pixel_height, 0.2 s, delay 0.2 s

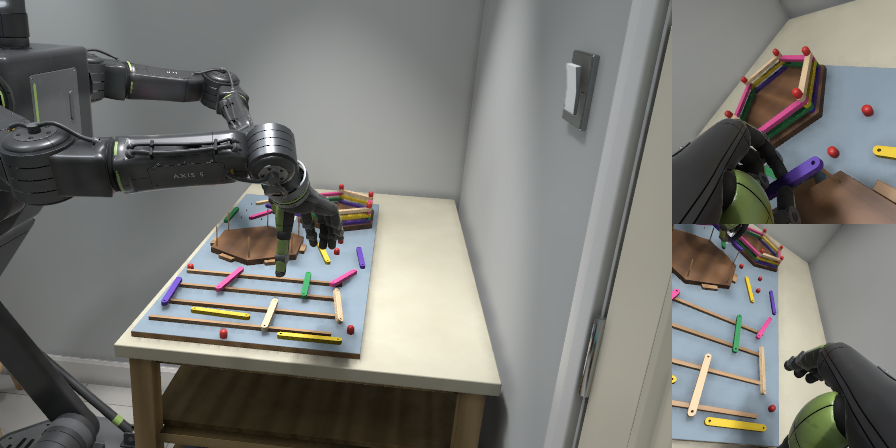R -38 380 914, 3 100 7, 44 -7 90, 96, tips 15 -12 123, 21 106 124, 4 106 125, -13 107 122, -28 104 102. L -94 484 1409, 4 100 7, -55 8 -83, 1, tips 17 -34 106, 19 -57 108, 6 -44 67, -10 -41 60, -22 -40 54. Base. Camera 557, 2 34 94, 100 -5 0

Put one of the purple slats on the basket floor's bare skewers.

R299254176t500500500i500500500r500500500 L286215068500500500499t500498499i501504498m500500500r500500500l500500500 B500500500
